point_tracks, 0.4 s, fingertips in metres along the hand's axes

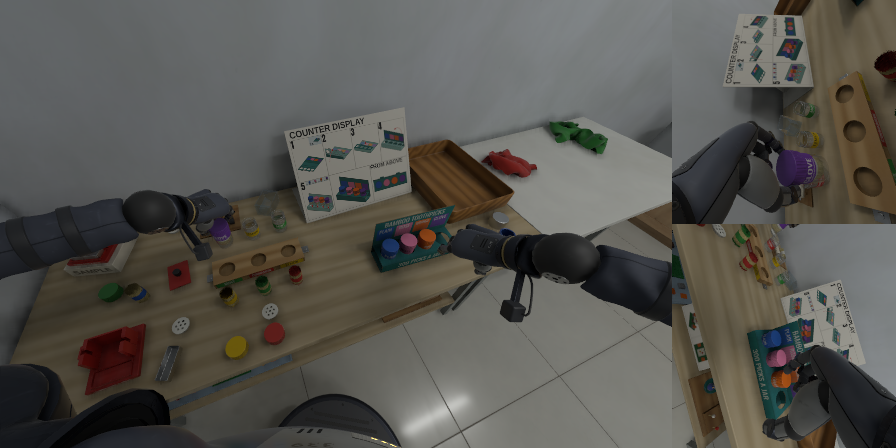R 284 84 577, 23 37 90, -79 -47 40, 47, tips 15 4 125, 15 89 126, 6 44 74, -10 40 66, -21 39 59. L -303 2 641, -35 38 86, -62 60 -51, 27, tips 14 -17 125, 15 -74 126, 6 -44 65, -10 -42 57, -21 -41 52. Base. Camera 656, 0 -65 -76
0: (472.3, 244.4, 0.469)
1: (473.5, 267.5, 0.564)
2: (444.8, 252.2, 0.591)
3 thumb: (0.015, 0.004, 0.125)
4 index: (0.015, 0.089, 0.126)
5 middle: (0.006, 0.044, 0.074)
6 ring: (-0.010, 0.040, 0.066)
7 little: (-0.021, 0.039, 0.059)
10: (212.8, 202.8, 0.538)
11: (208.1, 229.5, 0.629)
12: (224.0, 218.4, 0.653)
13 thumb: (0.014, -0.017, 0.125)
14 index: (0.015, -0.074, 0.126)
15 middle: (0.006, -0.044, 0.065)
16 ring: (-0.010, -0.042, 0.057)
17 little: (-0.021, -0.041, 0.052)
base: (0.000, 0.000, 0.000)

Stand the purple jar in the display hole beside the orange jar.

0: (471.6, 244.4, 0.470)
1: (473.1, 267.6, 0.564)
2: (444.3, 252.2, 0.591)
7 little: (-0.021, 0.039, 0.060)
10: (213.0, 202.8, 0.539)
11: (211.0, 227.6, 0.634)
12: (221.8, 220.1, 0.650)
13 thumb: (0.014, -0.023, 0.124)
14 index: (0.015, -0.069, 0.125)
15 middle: (0.006, -0.045, 0.066)
16 ring: (-0.010, -0.042, 0.059)
17 little: (-0.021, -0.041, 0.053)
base: (0.000, 0.000, -0.115)
